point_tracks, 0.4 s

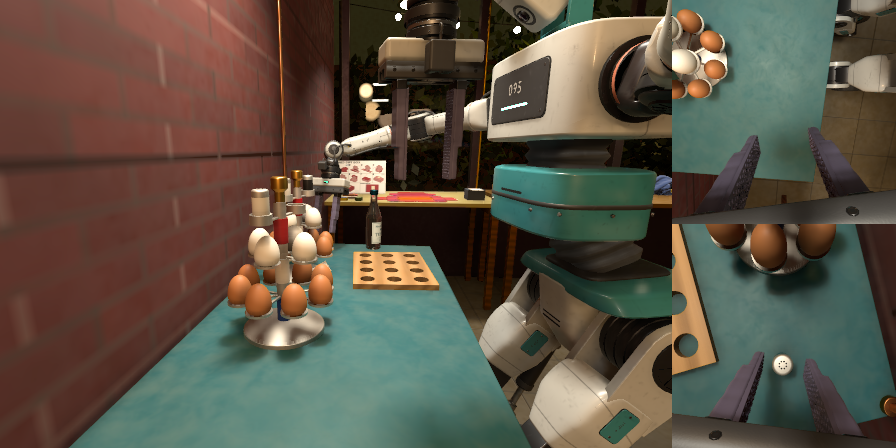R -38 15 1159, -11 99 -3, -89 -9 45, 49. L 125 -75 493, 1 98 21, 99 -3 10, 60. Base. Camera 339, -1 -98 -21
0: (327.6, 191.7, 1.162)
1: (332.6, 228.6, 1.143)
2: (314.4, 226.6, 1.174)
10: (427.9, 79.1, 0.468)
11: (451.1, 169.3, 0.497)
12: (396.3, 170.1, 0.488)
base: (0.000, 0.000, 0.000)

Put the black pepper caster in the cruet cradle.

0: (327.6, 194.3, 1.163)
1: (332.5, 231.2, 1.144)
2: (314.4, 229.1, 1.176)
10: (427.8, 79.2, 0.468)
11: (451.1, 169.4, 0.497)
12: (396.3, 170.2, 0.489)
